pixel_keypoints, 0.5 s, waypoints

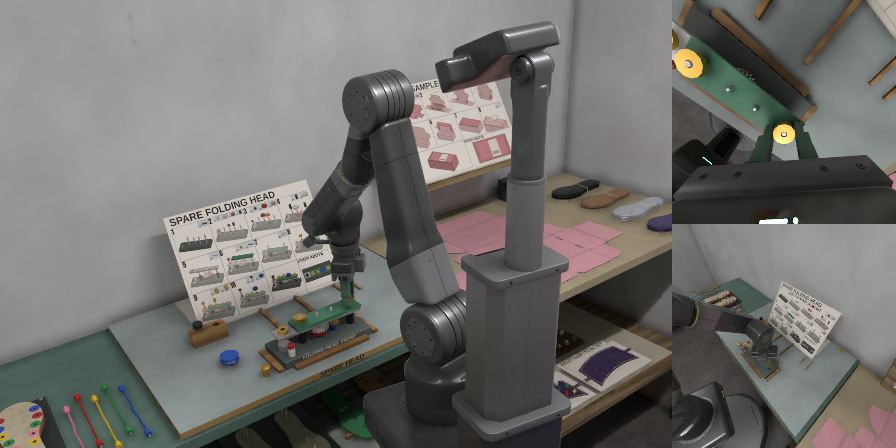R 29 177 1599, 7 92 39, 21 -40 89, 29. Base. Camera 1699, -7 -92 -39

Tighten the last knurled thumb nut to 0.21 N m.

R508540500507609512515607488 B500500500
